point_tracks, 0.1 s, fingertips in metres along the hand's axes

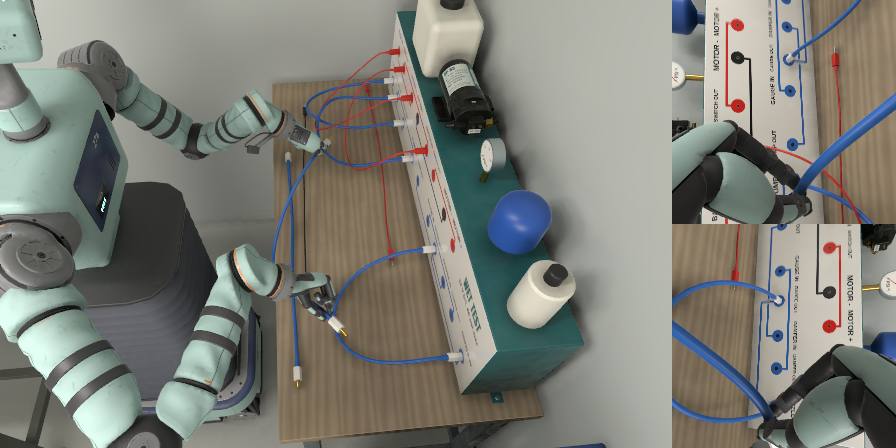R -17 167 881, 39 82 43, 78 -54 33, 1, tips 12 28 105, 14 45 106, 6 38 53. L -41 -179 1121, 30 6 95, -87 -39 30, 1, tips 14 -28 105, 17 -46 106, 6 -38 53. Base. Camera 1011, 0 -57 -82
0: (299.5, 261.3, 0.830)
1: (321.6, 313.9, 0.878)
2: (330.3, 307.3, 0.885)
3 thumb: (0.012, 0.028, 0.105)
4 index: (0.014, 0.045, 0.106)
5 middle: (0.006, 0.038, 0.053)
10: (299.7, 137.3, 1.006)
11: (314.4, 147.7, 1.124)
12: (321.9, 150.6, 1.117)
13 thumb: (0.014, -0.028, 0.105)
14 index: (0.017, -0.046, 0.106)
15 middle: (0.006, -0.038, 0.053)
base: (0.000, 0.000, 0.000)

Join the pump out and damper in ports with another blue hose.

0: (304.0, 261.8, 0.833)
1: (325.5, 314.2, 0.881)
2: (333.7, 307.9, 0.888)
3 thumb: (0.014, 0.045, 0.099)
4 index: (0.017, 0.030, 0.100)
10: (303.4, 138.1, 1.009)
11: (317.6, 148.6, 1.127)
12: (324.7, 151.4, 1.121)
13 thumb: (0.014, -0.043, 0.100)
14 index: (0.016, -0.031, 0.100)
15 middle: (0.006, -0.037, 0.053)
base: (0.043, 0.000, 0.000)
